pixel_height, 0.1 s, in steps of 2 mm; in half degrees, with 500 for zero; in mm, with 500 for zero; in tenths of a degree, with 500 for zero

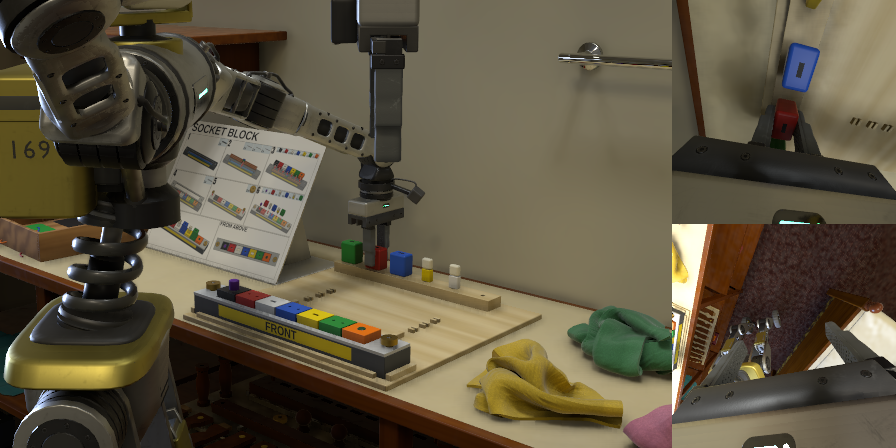R 41 132 835, 0 100 0, 0 0 -100, 110. L 76 529 1839, 0 100 0, -68 0 -73, 25. Base. Camera 1361, 0 24 97, 100 0 0

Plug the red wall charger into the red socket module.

L375255417500500500475
